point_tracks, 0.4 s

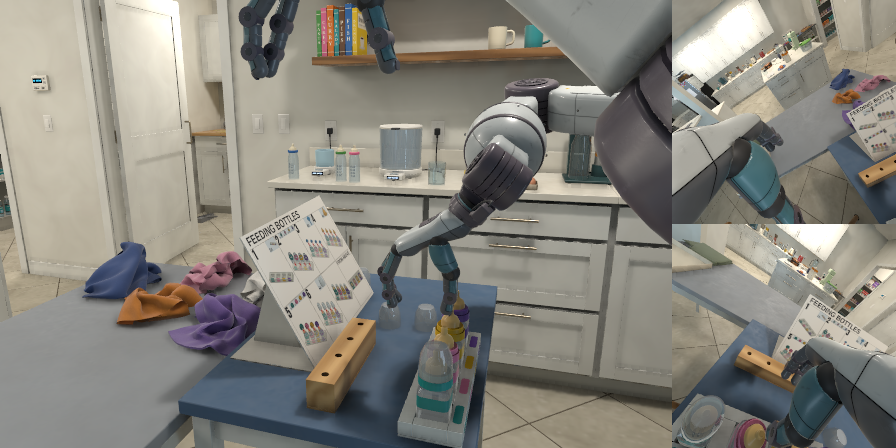R 146 134 906, 2 97 25, -89 -9 44, 75, tips 22 10 153, 30 105 155, 5 105 154. L -13 -183 575, 2 97 25, 96 6 -28, 119, tips 22 14 152, 30 -130 154, 6 -130 154. Base. Camera 535, -2 -97 -25
0: (419.7, 233.4, 0.876)
1: (444.9, 303.8, 0.885)
2: (392.8, 295.2, 0.927)
3: (0.022, 0.010, 0.153)
4: (0.030, 0.105, 0.155)
5: (0.005, 0.105, 0.154)
10: (320.6, -60.4, 0.545)
11: (384.9, 56.6, 0.555)
12: (265.9, 61.0, 0.595)
13: (0.022, 0.014, 0.152)
14: (0.030, -0.130, 0.154)
15: (0.006, -0.130, 0.154)
base: (0.000, 0.000, 0.000)

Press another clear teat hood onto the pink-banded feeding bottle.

0: (406.3, 230.6, 0.977)
1: (427.7, 295.1, 0.980)
2: (384.2, 285.2, 1.034)
10: (320.0, -60.1, 0.545)
11: (384.5, 56.9, 0.555)
12: (265.5, 61.4, 0.594)
